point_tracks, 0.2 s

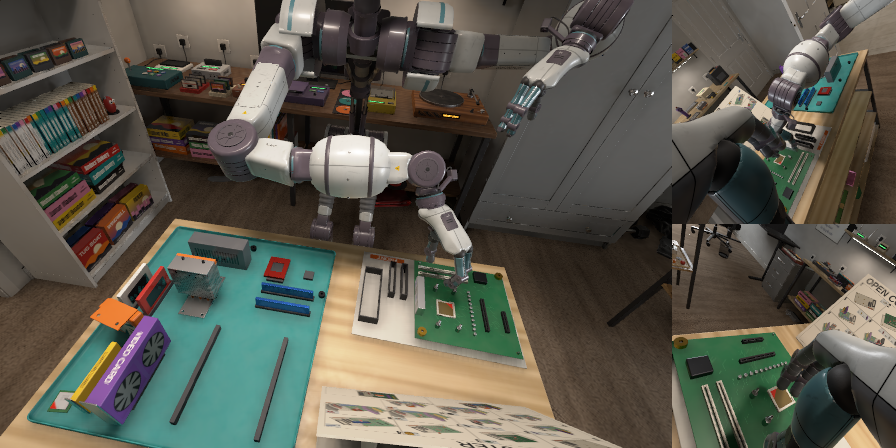R 263 108 788, -3 76 65, 46 59 -67, 57, tips 21 20 154, 33 96 155, 9 98 155. L 463 -261 790, -7 74 67, 75 -40 53, 119, tips 21 12 152, 34 -127 155, 9 -129 155. Base. Camera 694, 7 -74 -67
0: (453.7, 230.5, 0.710)
1: (430.3, 256.1, 0.813)
2: (451.2, 277.0, 0.762)
3: (0.021, 0.020, 0.154)
4: (0.033, 0.096, 0.155)
5: (0.009, 0.098, 0.155)
10: (544.4, 67.9, 0.710)
11: (531.4, 112.9, 0.827)
12: (506.9, 125.7, 0.754)
13: (0.021, 0.012, 0.152)
14: (0.034, -0.127, 0.155)
15: (0.009, -0.129, 0.155)
base: (0.000, 0.000, 0.000)

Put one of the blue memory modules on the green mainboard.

0: (431.9, 232.9, 0.700)
1: (413.6, 260.3, 0.799)
2: (426.9, 277.5, 0.758)
3: (0.021, 0.029, 0.154)
4: (0.033, 0.085, 0.155)
5: (0.009, 0.086, 0.155)
10: (544.2, 68.0, 0.710)
11: (531.4, 113.0, 0.827)
12: (506.7, 125.8, 0.754)
13: (0.022, 0.012, 0.153)
14: (0.034, -0.128, 0.155)
